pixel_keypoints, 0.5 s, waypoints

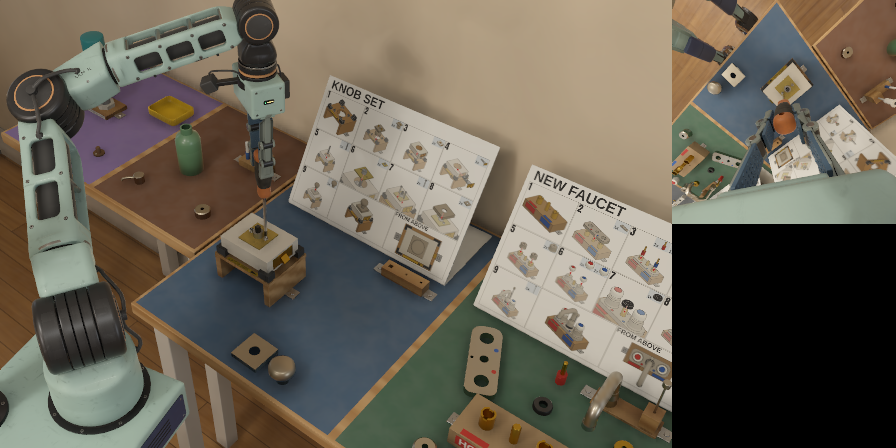R -134 -114 1425, -3 75 66, -42 -61 67, 31. Base. Camera 1963, 1 -75 -66

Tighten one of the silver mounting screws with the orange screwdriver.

R422320497430405509419404485
